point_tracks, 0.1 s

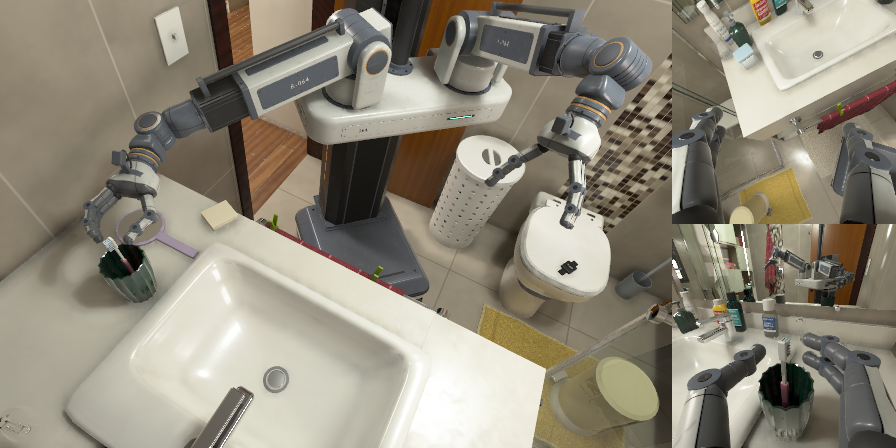R -399 18 699, -8 86 -50, -99 -11 -3, 40, tips 0 -29 145, 12 28 146, -12 28 146. L 337 -45 681, -47 85 25, -58 -51 64, 126, tips 0 75 145, 12 -74 147, -12 -74 147. Camera 1662, 9 -60 -80
0: (134.9, 178.9, 0.759)
1: (129.3, 234.6, 0.700)
2: (95.4, 231.0, 0.698)
3: (0.000, -0.029, 0.145)
4: (0.012, 0.028, 0.146)
5: (-0.012, 0.028, 0.146)
10: (570.4, 134.9, 0.651)
11: (492.8, 178.8, 0.727)
12: (567.9, 217.9, 0.634)
13: (0.000, 0.075, 0.145)
14: (0.012, -0.074, 0.147)
15: (-0.012, -0.074, 0.147)

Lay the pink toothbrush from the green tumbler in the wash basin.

0: (140.6, 179.8, 0.761)
1: (130.1, 235.4, 0.699)
2: (97.5, 229.9, 0.700)
10: (570.2, 134.9, 0.651)
11: (492.7, 178.8, 0.727)
12: (567.8, 217.8, 0.634)
